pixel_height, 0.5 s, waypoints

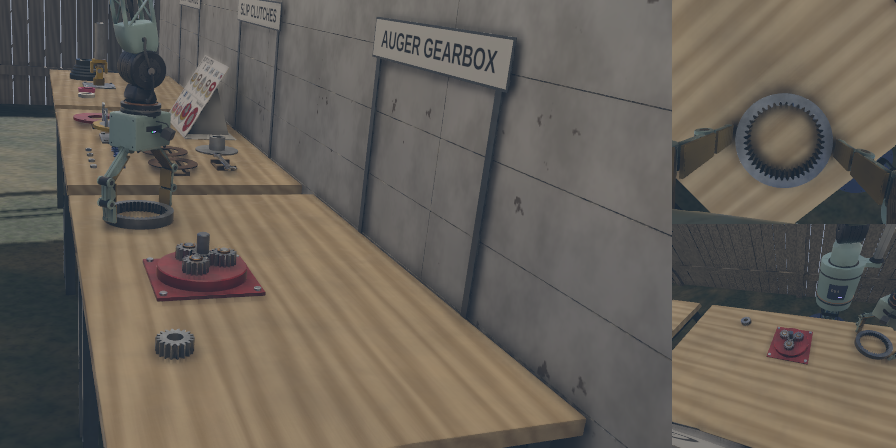R -415 532 1694, 0 100 0, -47 0 -89, 176. Camera 546, 3 29 96, 100 -10 0

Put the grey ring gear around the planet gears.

R138212014500500500473
